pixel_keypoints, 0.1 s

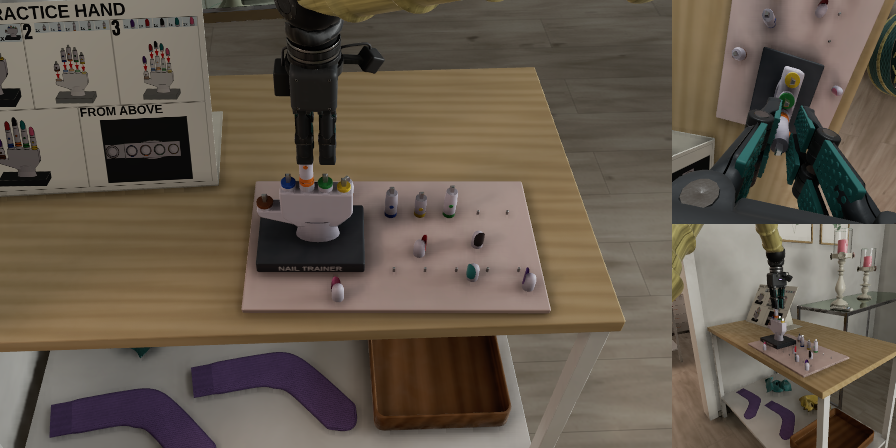R -26 -104 980, 0 66 75, -2 75 -66, 17. Camera 869, -1 -67 -74

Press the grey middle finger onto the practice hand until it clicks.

R477283510480384503479399514
